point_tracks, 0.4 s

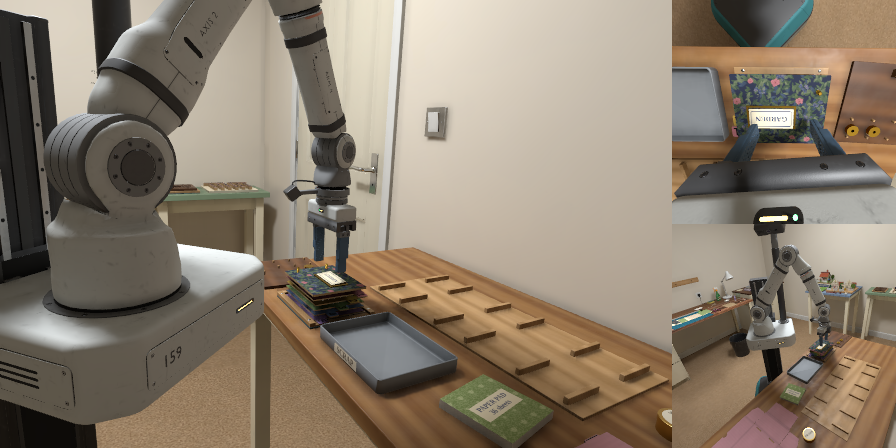R -14 75 891, -4 97 22, -55 -21 81, 73. Base. Camera 363, 4 -98 -22
0: (330.7, 202.1, 0.864)
1: (341.1, 265.9, 0.853)
2: (316.7, 253.5, 0.928)
base: (0.000, 0.000, 0.000)

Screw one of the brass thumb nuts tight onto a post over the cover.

0: (325.4, 200.0, 0.905)
1: (343.6, 258.0, 0.915)
2: (303.7, 251.9, 0.947)
